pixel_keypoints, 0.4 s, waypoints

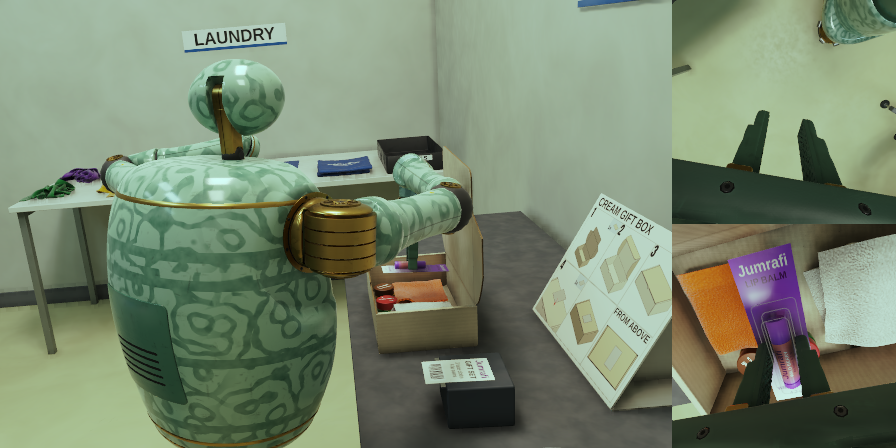R 176 88 1525, 1 97 26, 2 26 -97, 23. L -207 20 1599, 9 96 27, -70 25 -67, 30. Base. Camera 638, -8 -96 -27

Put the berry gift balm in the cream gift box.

R579487517576556514578563519 L409439500407515500423507500 B500500501
